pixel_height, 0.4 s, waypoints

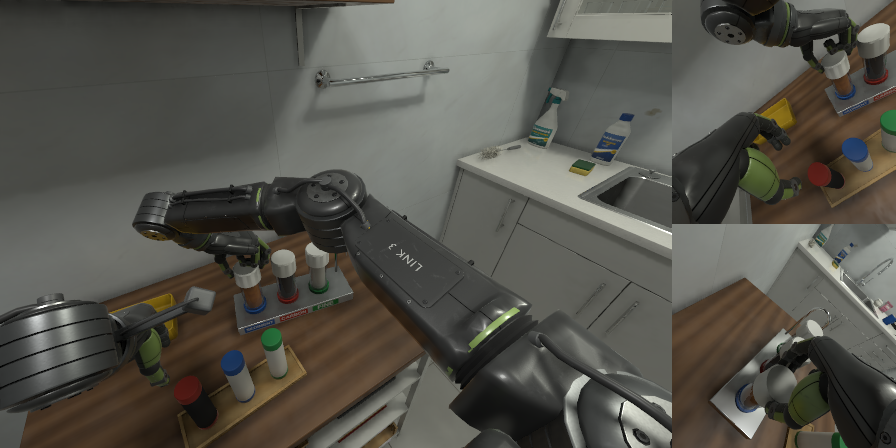R -205 452 448, 1 100 2, 82 -2 57, 49, tips 17 15 124, 24 80 125, 5 79 125, -10 40 61, -21 39 55. L -259 405 212, 0 100 0, 53 0 -84, 47, tips 15 -16 124, 24 -77 125, 7 -78 125, -10 -40 66, -21 -39 60. Base. Head -32 36. Camera 618, 0 59 80, 100 0 0

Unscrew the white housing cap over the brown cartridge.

R244266166499434499485t501542486i498476495m500478493r500501496l500501498 L159359213500500500501t500501500i499500500m500500500r500500501l500500500
